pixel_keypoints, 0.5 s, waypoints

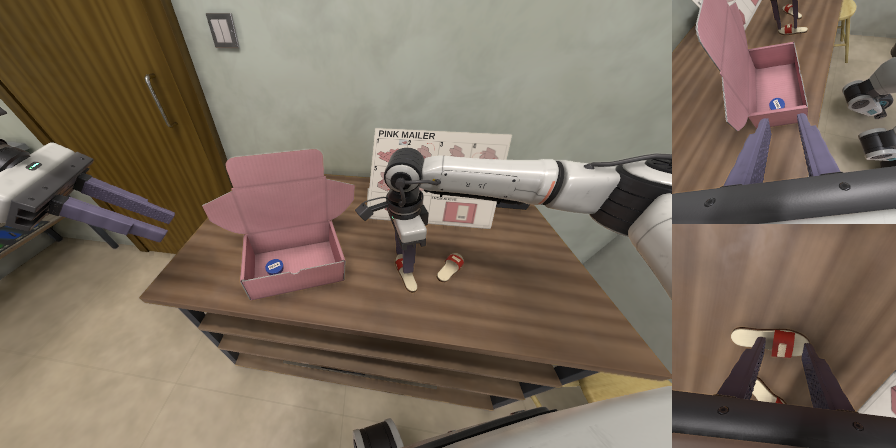R 174 88 569, 21 71 68, -7 -68 73, 49. L -307 1 393, 69 41 60, 23 66 -71, 36. Base. Head -14 43. Camera 1166, 0 -73 -68

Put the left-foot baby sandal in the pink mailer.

R567506511571569516564540505 L229449500 B500500500 E501500
